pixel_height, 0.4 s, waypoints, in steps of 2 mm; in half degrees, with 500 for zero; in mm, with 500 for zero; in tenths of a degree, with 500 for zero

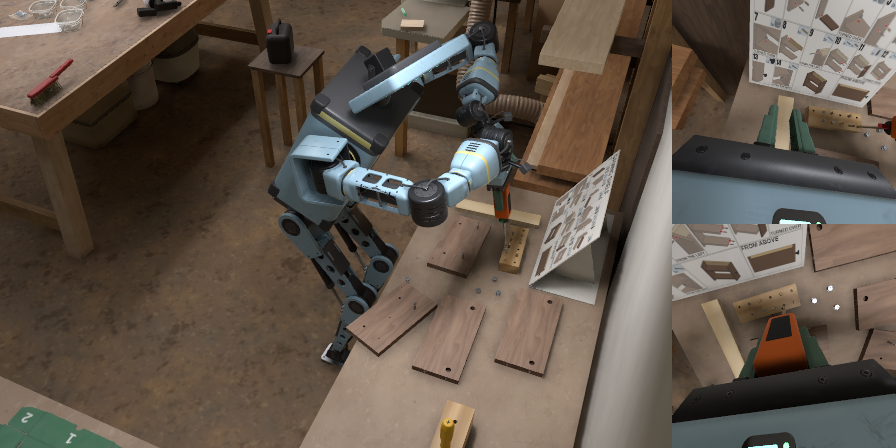R 425 1306 1484, 16 98 -14, -43 -6 -90, 42. L 497 1319 1692, 65 70 -30, -42 0 -91, 18. Base. Camera 2312, -3 68 73, 100 5 0

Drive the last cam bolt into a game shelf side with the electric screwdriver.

R501202501500500500490 L511161497 B500500500
